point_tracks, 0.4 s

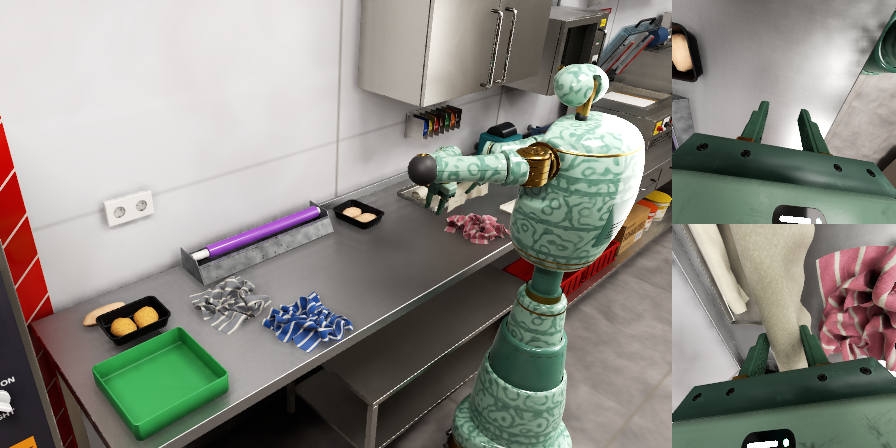R 526 -155 2296, -36 58 74, 57 76 -32, 43. L 350 -57 2008, -13 80 59, 66 52 -55, 41. Base. Camera 1105, 3 -88 -48
0: (479.0, 166.3, 2.208)
1: (458.2, 179.7, 2.306)
2: (468.1, 191.0, 2.286)
10: (440.7, 178.8, 1.937)
11: (439.0, 211.4, 1.991)
12: (426.1, 202.8, 2.025)
base: (0.000, 0.000, 0.000)

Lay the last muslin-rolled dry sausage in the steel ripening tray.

0: (479.5, 166.1, 2.209)
1: (458.9, 179.8, 2.307)
2: (468.2, 190.5, 2.288)
10: (441.2, 178.5, 1.939)
11: (439.4, 211.0, 1.992)
12: (426.5, 202.5, 2.026)
base: (0.003, -0.036, 0.001)
